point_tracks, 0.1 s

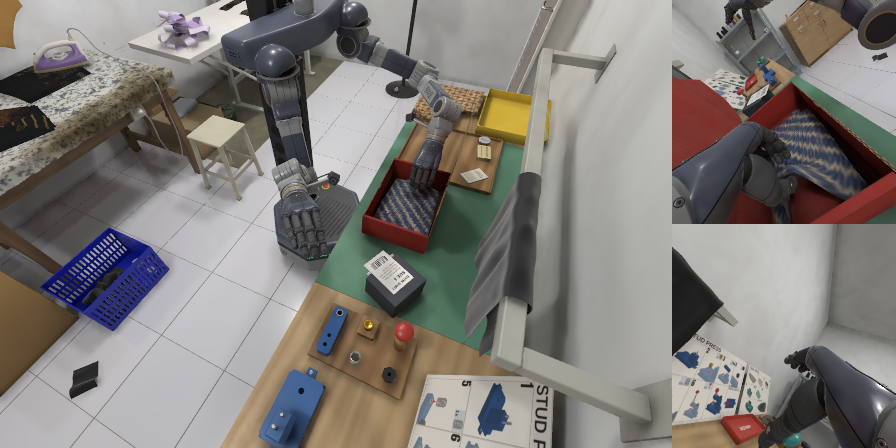R -36 57 633, 25 96 -13, 12 -17 -98, 96, tips 15 -12 123, 21 106 124, 4 106 125, -13 107 122, -28 104 102. L 270 -143 1050, -4 71 70, 47 -60 64, 25, tips 15 -26 124, 21 -66 125, 4 -66 125, -13 -67 122, -28 -66 109. Base. Camera 817, -2 -62 -78
0: (303.4, 194.8, 0.649)
1: (315.5, 253.0, 0.690)
2: (319.2, 248.5, 0.576)
3: (0.015, -0.012, 0.123)
4: (0.021, 0.106, 0.124)
5: (0.004, 0.106, 0.125)
6: (-0.013, 0.107, 0.122)
7: (-0.028, 0.104, 0.102)
10: (423.7, 149.0, 0.966)
11: (417.3, 177.0, 1.065)
12: (413.1, 183.9, 1.036)
13: (0.015, -0.026, 0.124)
14: (0.021, -0.066, 0.125)
15: (0.004, -0.066, 0.125)
16: (-0.013, -0.067, 0.122)
17: (-0.028, -0.066, 0.109)
base: (0.000, 0.000, 0.000)

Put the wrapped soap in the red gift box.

10: (424.1, 147.4, 0.967)
11: (418.3, 174.0, 1.070)
12: (413.4, 182.5, 1.037)
13: (0.015, -0.022, 0.124)
14: (0.021, -0.071, 0.125)
15: (0.004, -0.070, 0.125)
16: (-0.013, -0.071, 0.122)
17: (-0.027, -0.073, 0.109)
